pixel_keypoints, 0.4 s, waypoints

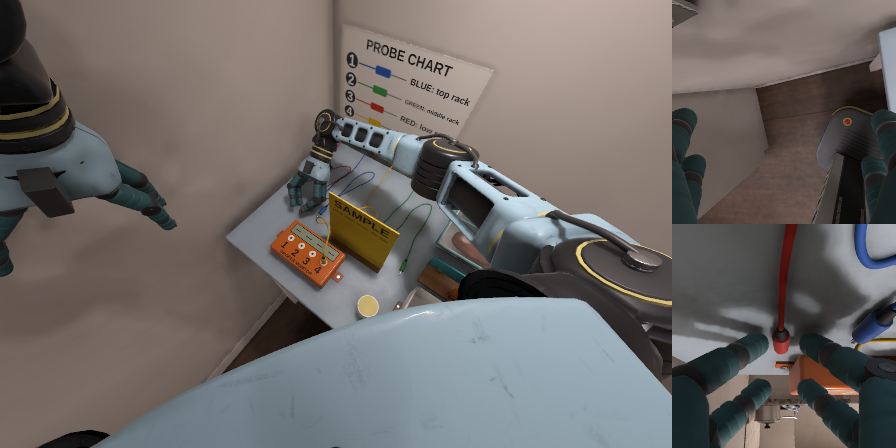R -95 -56 638, -38 88 29, 85 46 -26, 20, tips 19 -18 131, 19 18 131, -19 17 131, -19 -17 131. L -273 3 249, -42 53 74, 71 -31 63, 112, tips 19 66 131, 19 -66 131, -19 -66 131, -19 66 131. Base. Head -20 60. Camera 552, 0 -50 -87

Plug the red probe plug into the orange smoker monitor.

R481411503461467502470474506t500505500i500495500m500496500r500505500 L191374500 B500500500
